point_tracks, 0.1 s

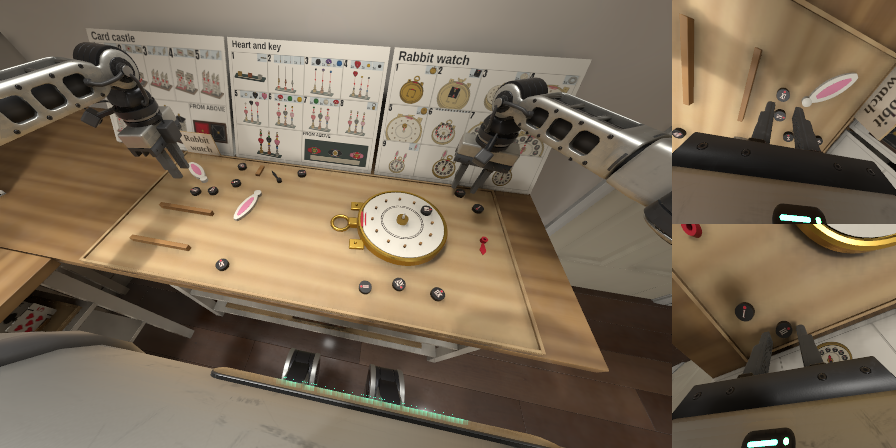R 327 -98 568, 0 60 80, -91 -32 24, 35. L -375 -133 536, 0 60 80, 4 -80 60, 26. Base. Head 10 53. Camera 439, 0 -60 -80
0: (490.1, 142.2, 0.472)
1: (475.5, 187.3, 0.561)
2: (452.7, 181.3, 0.574)
10: (144.1, 118.6, 0.439)
11: (182.5, 161.3, 0.549)
12: (173.8, 173.8, 0.522)
base: (0.000, 0.000, 0.000)
head: (0.175, 0.928)

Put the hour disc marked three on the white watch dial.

0: (487.9, 146.4, 0.480)
1: (473.9, 190.3, 0.569)
2: (451.4, 184.2, 0.583)
10: (144.1, 118.6, 0.440)
11: (182.6, 161.3, 0.549)
12: (173.9, 173.8, 0.522)
